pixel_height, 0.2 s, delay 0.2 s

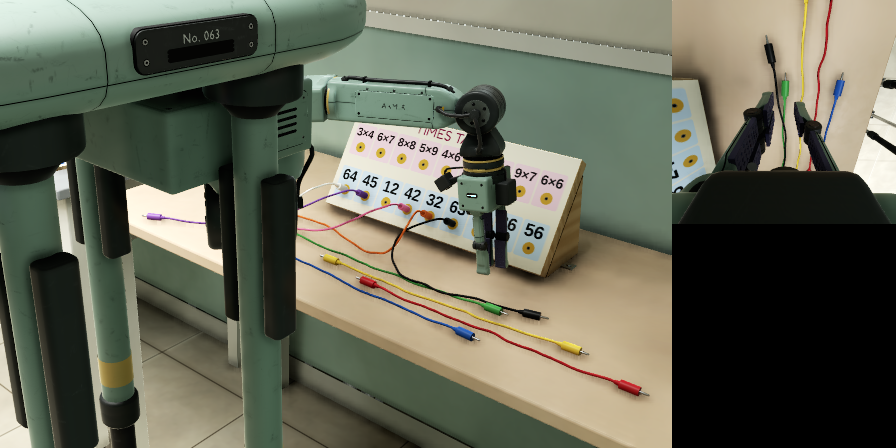R 264 545 1113, 14 98 -11, -61 0 -79, 26. Base. Camera 636, 1 40 92, 100 -3 0

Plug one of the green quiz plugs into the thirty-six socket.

R489264083499504498500 B500500500
